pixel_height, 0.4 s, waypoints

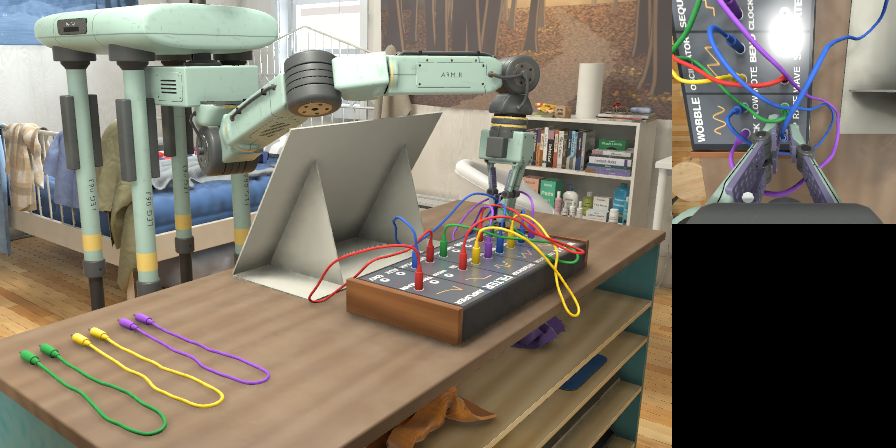R 300 276 1189, -7 99 -9, -75 1 66, 11. Base. Camera 368, 0 24 97, 100 0 0

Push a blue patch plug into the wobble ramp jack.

R497212088501500501495 B500500500
